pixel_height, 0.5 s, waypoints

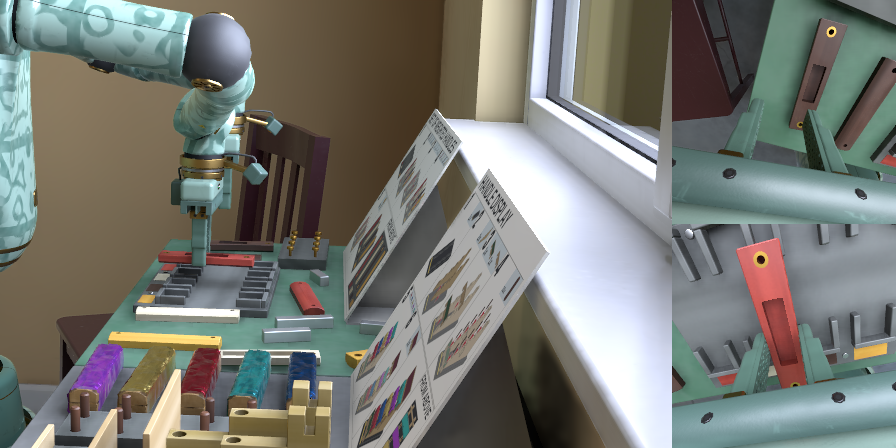R -190 403 1647, -1 100 0, -4 0 -100, 29. L -183 375 1950, -1 100 1, 6 1 -100, 40. Camera 460, 1 21 98, 100 -4 0

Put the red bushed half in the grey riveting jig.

R219246050501498499471 L224199085
